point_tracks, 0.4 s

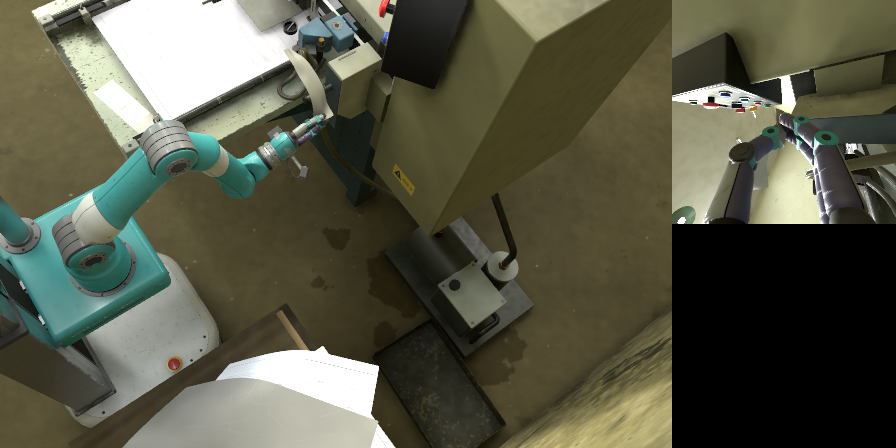R -35 -236 1443, 80 -59 1, 4 6 100, 0, tips 0 -2 123, 10 2 123, -10 5 124. Camera 2163, 8 -40 -91
0: (276.5, 149.5, 1.442)
1: (319.2, 116.8, 1.433)
2: (319.7, 118.8, 1.453)
3: (0.000, -0.002, 0.123)
4: (0.010, 0.002, 0.123)
5: (-0.010, 0.005, 0.124)

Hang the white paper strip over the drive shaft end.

0: (285.6, 155.3, 1.454)
1: (322.3, 116.4, 1.441)
2: (324.8, 119.8, 1.459)
3: (0.000, 0.008, 0.118)
4: (0.010, -0.006, 0.120)
5: (-0.010, -0.005, 0.119)
